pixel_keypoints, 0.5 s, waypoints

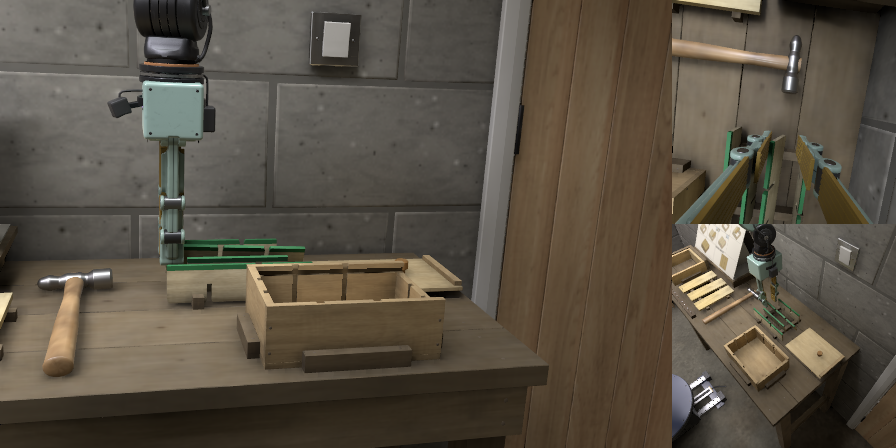R -246 29 1142, -6 97 24, -25 -25 94, 43. Camera 389, 6 -97 -25

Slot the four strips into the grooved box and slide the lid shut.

R336410500336533510334523491
